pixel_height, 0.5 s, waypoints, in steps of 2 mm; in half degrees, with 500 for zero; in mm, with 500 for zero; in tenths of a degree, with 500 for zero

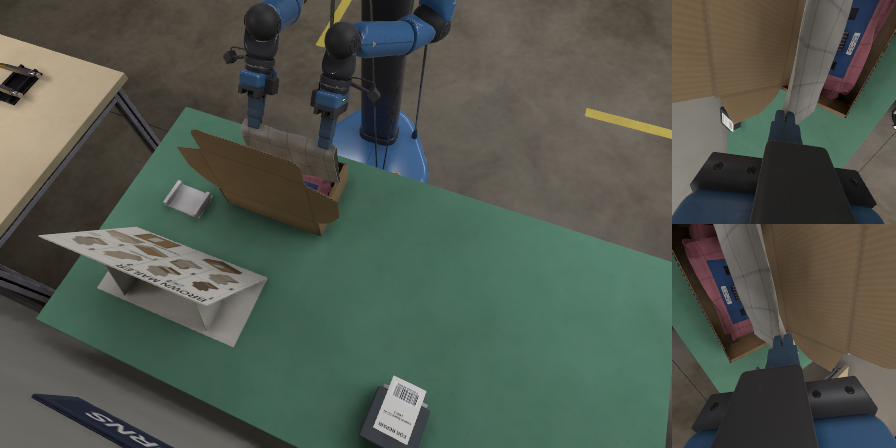R -240 798 656, -22 81 -55, -30 -59 -75, 2. L -68 798 588, -22 81 -55, 29 59 75, 2. Base. Camera 1850, -5 90 43, 100 5 0

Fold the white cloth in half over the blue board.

R254122526500500500498 L325142525500500500498 B489483490
